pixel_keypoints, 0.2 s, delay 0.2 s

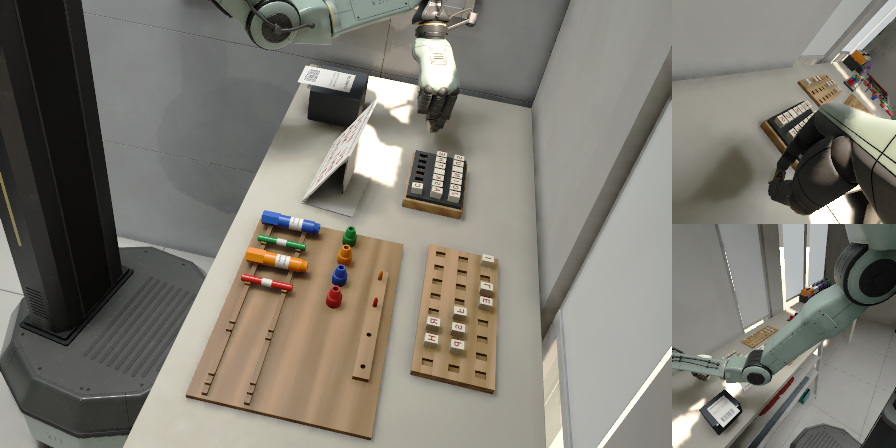R 204 -219 1390, -11 74 67, 16 68 -72, 4, tips 19 40 148, 21 73 150, 9 52 77, -13 50 69. Base. Camera 805, 11 -74 -67

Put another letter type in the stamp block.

R607270458592346457597354461t501511497i502489497m500502499r500502498 B500500500
